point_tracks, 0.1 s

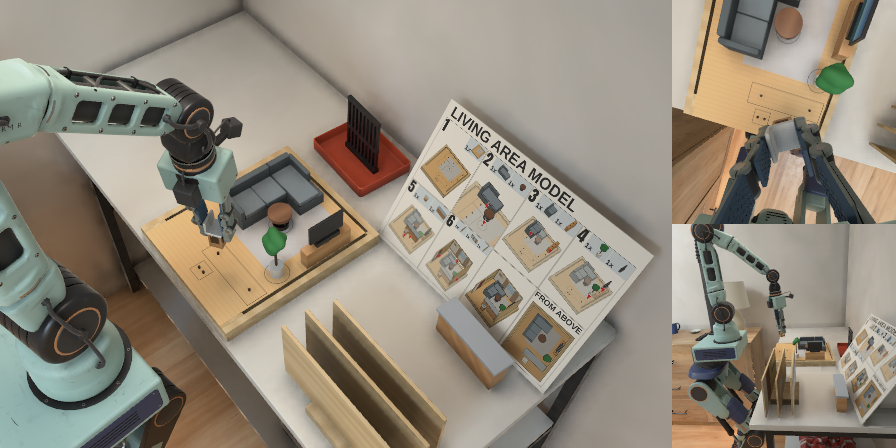R -193 3 1210, 4 54 84, 94 26 -21, 28. Base. Camera 1143, 1 -61 -79
0: (201.5, 181.7, 1.109)
1: (201.9, 221.2, 1.215)
2: (229.1, 228.9, 1.205)
base: (0.000, 0.000, 0.000)

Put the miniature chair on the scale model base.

0: (194.3, 186.7, 1.126)
1: (200.2, 228.0, 1.228)
2: (212.3, 228.6, 1.227)
